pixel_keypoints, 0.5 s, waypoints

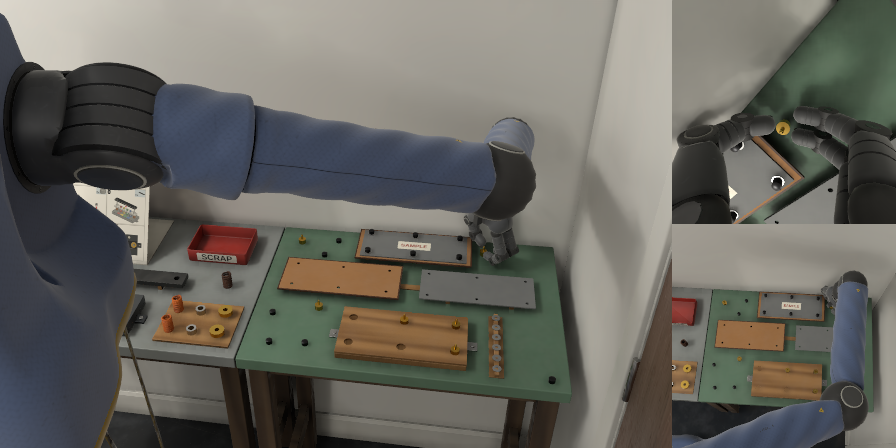R 369 63 1764, 6 68 73, 51 61 -61, 20, tips 0 -22 159, 15 20 160, -15 21 160. Base. Camera 1909, -3 -82 -57

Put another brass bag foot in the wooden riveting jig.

R653487500644531498653543502t500505500i500495500m500495500 B500500500
